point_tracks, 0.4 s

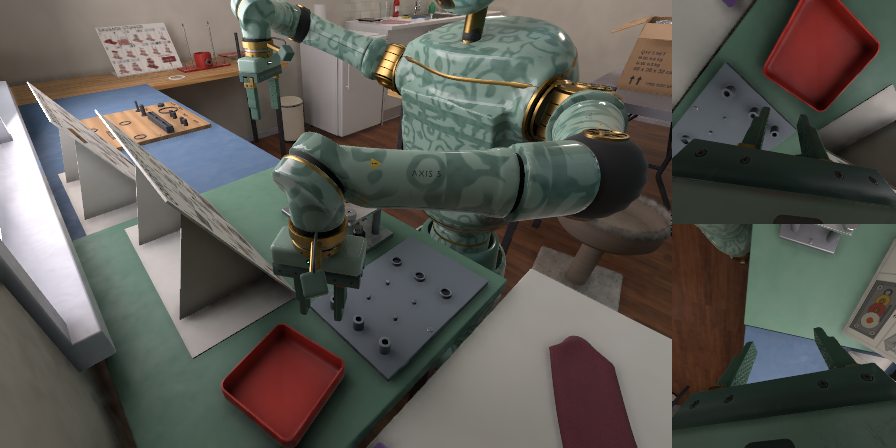R -174 -286 830, 1 81 59, -36 55 -75, 80. L -20 119 476, 0 81 58, -97 -13 19, 39. Base. Camera 461, -1 -80 -59
0: (258.3, 54.5, 0.759)
1: (275.2, 102.1, 0.867)
2: (254.1, 114.0, 0.792)
10: (317.9, 240.5, 0.406)
11: (301.1, 302.5, 0.481)
12: (341.1, 310.0, 0.470)
base: (0.000, 0.000, 0.000)

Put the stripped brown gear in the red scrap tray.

0: (258.3, 54.5, 0.759)
1: (275.1, 102.1, 0.867)
2: (254.0, 114.0, 0.792)
10: (329.6, 202.5, 0.478)
11: (315.7, 257.8, 0.561)
12: (346.5, 270.2, 0.537)
